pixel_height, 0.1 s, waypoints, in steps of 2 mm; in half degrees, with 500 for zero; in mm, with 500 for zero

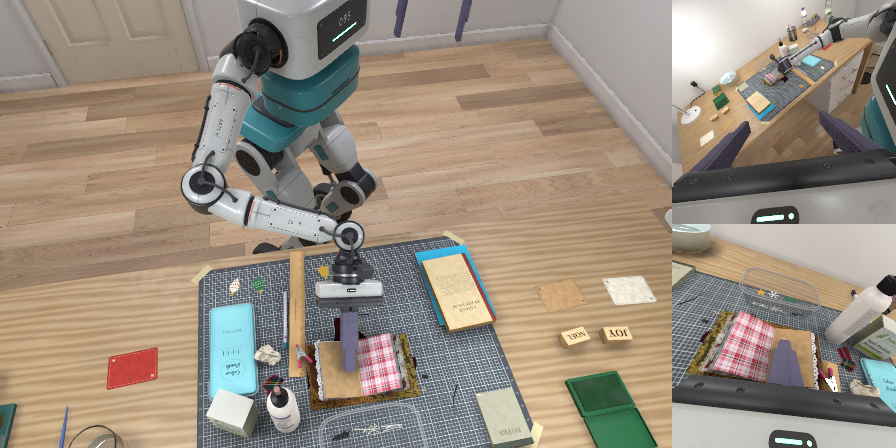R 25 893 320, 0 59 -81, -98 -16 -12, 0. L 205 549 953, -21 62 -76, -91 16 39, 128. Camera 1672, 0 80 60, 100 0 0

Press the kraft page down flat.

R349363388500500500501
